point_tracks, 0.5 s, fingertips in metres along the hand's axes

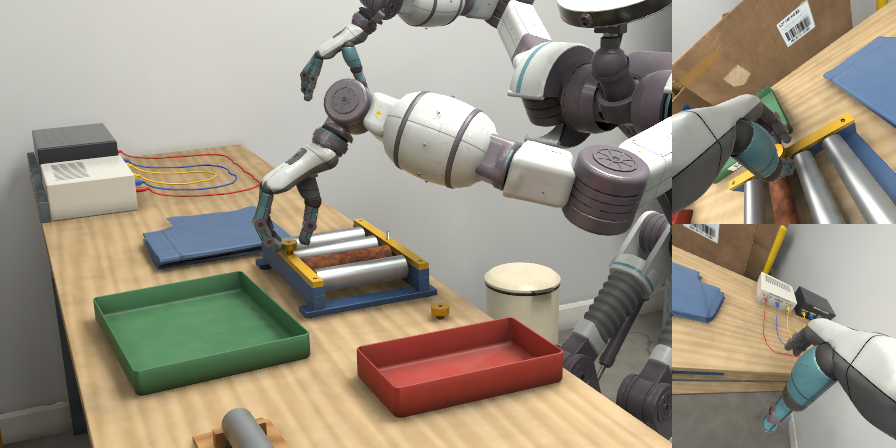R 2 -323 2273, 5 96 28, -99 2 11, 119, tips 21 -14 152, 30 130 154, 6 130 155. L -79 22 1628, 4 96 27, 93 -13 33, 31, tips 21 -34 154, 33 -82 155, 10 -88 156. Base. Camera 575, -4 -96 -29
0: (333.4, 42.5, 2.239)
1: (363.9, 90.9, 2.265)
2: (307.8, 92.9, 2.280)
3 thumb: (0.021, -0.014, 0.152)
4 index: (0.030, 0.130, 0.154)
5 middle: (0.006, 0.130, 0.155)
10: (286.3, 169.0, 1.596)
11: (303.8, 233.5, 1.637)
12: (276.3, 237.5, 1.620)
13 thumb: (0.021, -0.034, 0.154)
14 index: (0.033, -0.082, 0.155)
15 middle: (0.010, -0.088, 0.156)
base: (0.000, 0.000, 0.000)

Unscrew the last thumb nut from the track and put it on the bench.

0: (333.8, 42.2, 2.237)
1: (364.3, 90.6, 2.263)
2: (308.1, 92.5, 2.278)
10: (284.0, 171.9, 1.580)
11: (301.0, 237.0, 1.621)
12: (275.2, 240.8, 1.605)
13 thumb: (0.021, -0.034, 0.153)
14 index: (0.034, -0.082, 0.155)
15 middle: (0.010, -0.082, 0.154)
base: (0.000, 0.000, 0.001)
